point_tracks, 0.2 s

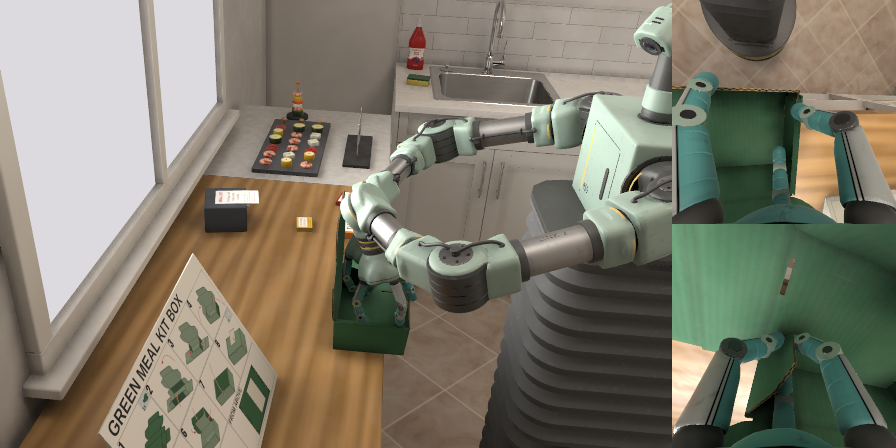R 58 150 1540, -8 88 47, -28 43 -86, 0, tips 0 -8 145, 3 5 145, -6 4 145. L 117 184 1347, 26 91 33, 45 18 -87, 90, tips 0 18 147, 72 -39 146, -47 -35 148. Base. Camera 1765, 5 -88 -48
0: (365.5, 243.3, 1.483)
1: (361.4, 286.1, 1.549)
2: (359.2, 290.6, 1.532)
3: (0.000, -0.008, 0.145)
4: (0.003, 0.005, 0.145)
5: (-0.006, 0.004, 0.145)
10: (379.0, 261.4, 1.308)
11: (408.0, 323.2, 1.299)
12: (379.1, 306.6, 1.395)
13: (0.000, 0.018, 0.147)
14: (0.072, -0.039, 0.146)
15: (-0.047, -0.035, 0.148)
base: (0.000, 0.000, 0.000)

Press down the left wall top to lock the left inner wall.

0: (364.4, 250.3, 1.494)
1: (363.3, 289.4, 1.571)
2: (358.3, 300.1, 1.532)
3: (0.000, 0.013, 0.131)
4: (-0.022, -0.013, 0.122)
5: (0.020, -0.011, 0.123)
10: (377.8, 266.7, 1.313)
11: (406.6, 328.2, 1.304)
12: (378.2, 311.4, 1.400)
13: (0.000, 0.017, 0.146)
14: (0.072, -0.040, 0.147)
15: (-0.048, -0.036, 0.148)
